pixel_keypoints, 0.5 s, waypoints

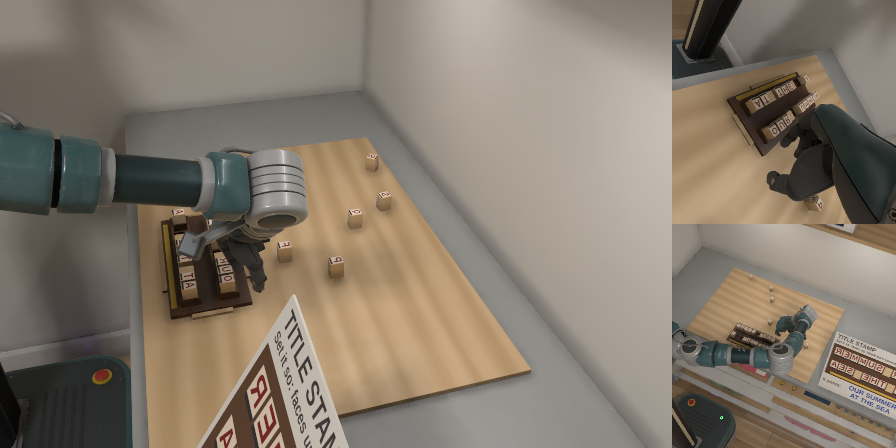R -123 70 850, 11 75 65, -64 -45 63, 21, tips 15 22 125, 15 72 125, 6 43 74, -10 40 66, -21 39 60. Base. Camera 643, 1 -82 -58

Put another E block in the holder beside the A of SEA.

R413508452431634435437604447t500500500i500500500m500500500r500500500l500501500 B500500500
